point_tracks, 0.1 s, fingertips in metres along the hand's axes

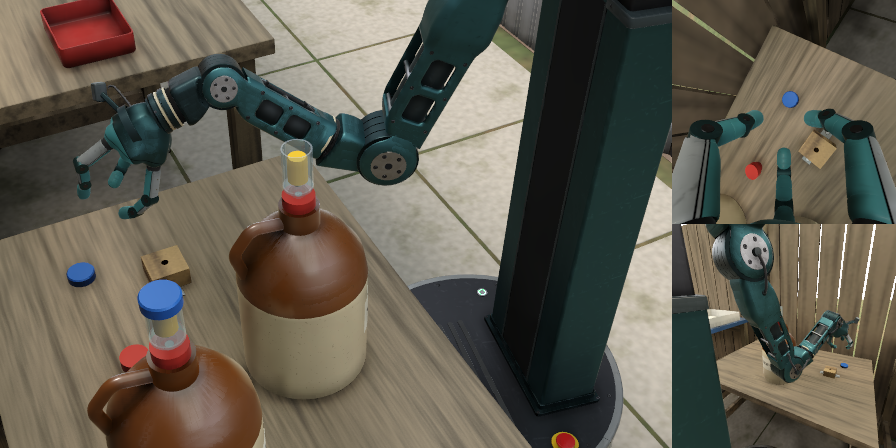R -332 -46 1326, -51 68 52, 77 9 64, 56, tips 0 -37 153, 31 18 153, -31 18 153. Base. Camera 1016, -1 -75 -67
0: (141.5, 131.8, 1.264)
1: (84.4, 189.0, 1.302)
2: (132.1, 194.8, 1.350)
3 thumb: (0.000, -0.037, 0.153)
4 index: (0.031, 0.018, 0.153)
5 middle: (-0.031, 0.018, 0.153)
base: (0.000, 0.000, 0.000)

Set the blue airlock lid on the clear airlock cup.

0: (143.7, 143.9, 1.278)
1: (87.1, 200.1, 1.316)
2: (134.3, 205.5, 1.364)
3 thumb: (0.000, -0.036, 0.153)
